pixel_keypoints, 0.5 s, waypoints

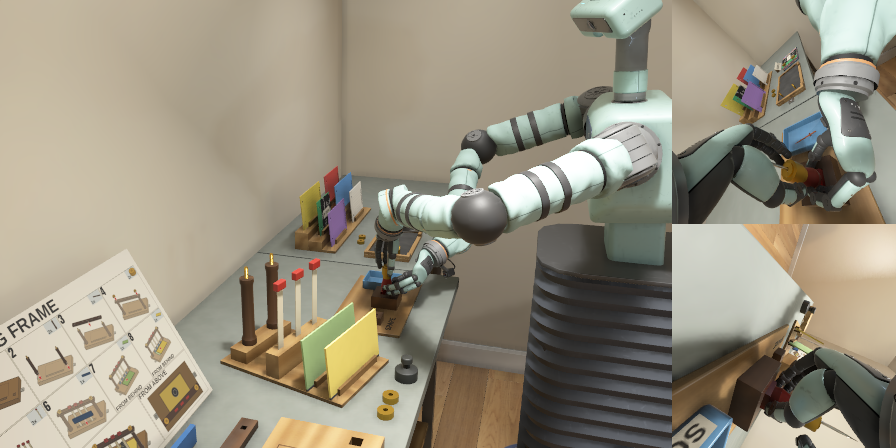R 125 146 1522, -88 41 24, -10 33 -94, 19, tips 12 22 104, 17 54 106, 2 54 107. L 116 99 1508, -1 95 32, 21 31 -93, 34, tips 13 -16 104, 18 -62 106, 3 -63 105. Base. Camera 695, 0 -94 -33

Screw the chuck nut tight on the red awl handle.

R600565501553592497553598506t502528490i500488496m501486494 L552488500560565513540561489t500500500i500500500m501500500 B501501500
